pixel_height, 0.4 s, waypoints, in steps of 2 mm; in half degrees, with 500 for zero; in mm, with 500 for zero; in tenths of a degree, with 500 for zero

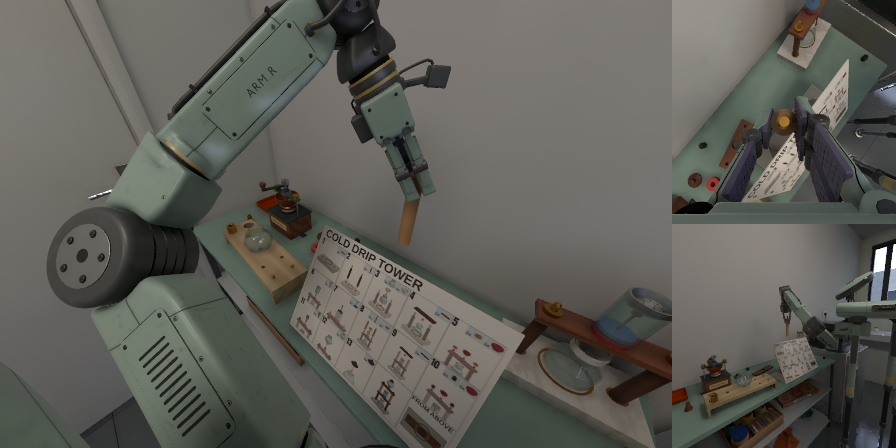R 129 154 337, 51 86 -5, -10 0 -99, 23. Base. Camera 1346, 0 57 82, 100 0 0

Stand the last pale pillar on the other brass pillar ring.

R507209581500512501487 B500500500
